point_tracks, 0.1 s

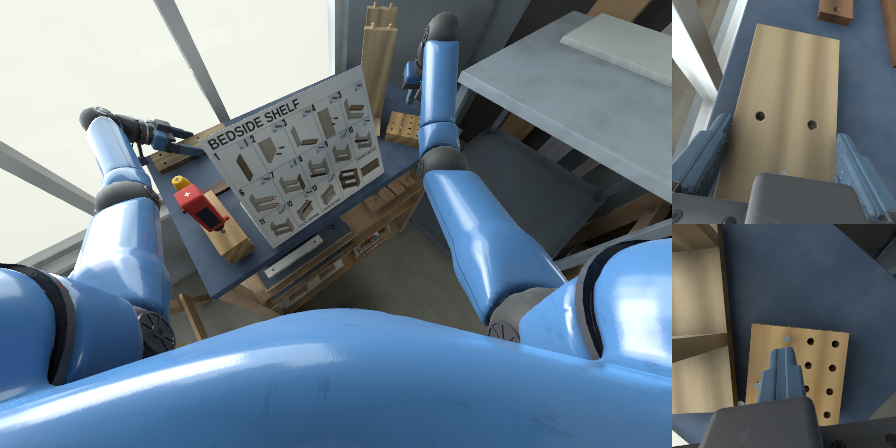R 245 -412 737, 1 11 99, 100 2 -1, 0. L -485 -274 766, 56 -6 83, 62 69 -37, 89. Base. Head -2 62. Camera 1418, 0 -47 -88
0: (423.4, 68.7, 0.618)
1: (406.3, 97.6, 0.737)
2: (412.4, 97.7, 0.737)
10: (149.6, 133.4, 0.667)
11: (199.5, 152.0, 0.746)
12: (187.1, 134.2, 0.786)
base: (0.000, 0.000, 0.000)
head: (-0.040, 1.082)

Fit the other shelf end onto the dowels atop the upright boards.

0: (423.4, 68.8, 0.618)
1: (406.2, 97.7, 0.737)
2: (412.4, 97.8, 0.737)
10: (147.7, 131.2, 0.660)
11: (197.7, 149.4, 0.741)
12: (186.4, 133.1, 0.778)
